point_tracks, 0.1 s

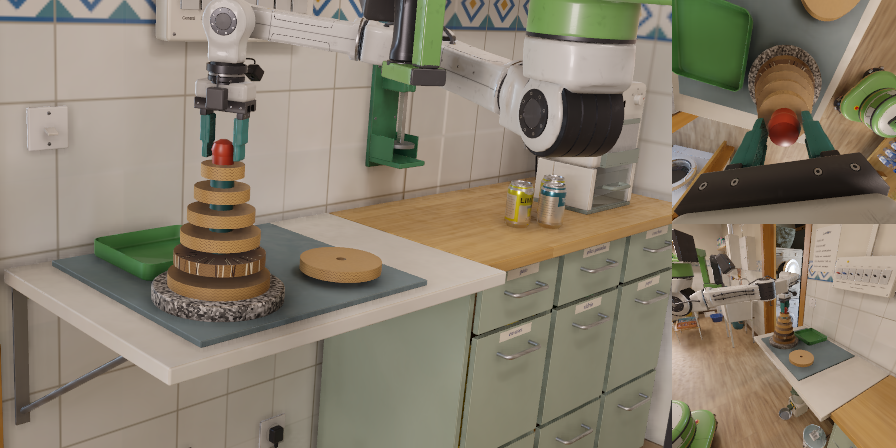R -196 -126 1578, -7 96 27, 95 15 -28, 49. Base. Camera 586, 7 -96 -26
0: (225.3, 81.3, 1.545)
1: (204.5, 147.9, 1.587)
2: (240.6, 152.9, 1.568)
base: (0.000, 0.000, 0.000)

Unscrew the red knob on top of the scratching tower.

0: (224.9, 81.5, 1.547)
1: (210.3, 147.1, 1.601)
2: (234.7, 154.2, 1.555)
